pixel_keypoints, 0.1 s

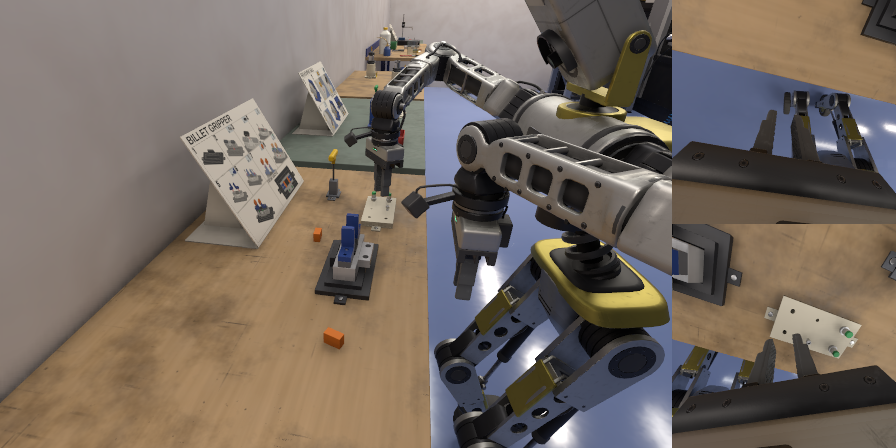R 116 -89 1006, 0 88 48, -38 -44 81, 24. L 185 89 578, 0 88 48, 18 -47 86, 21. Base. Camera 507, 0 -88 -48

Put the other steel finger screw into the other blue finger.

R550380524553451526541444519 L639480501623577500626602500 B500500500
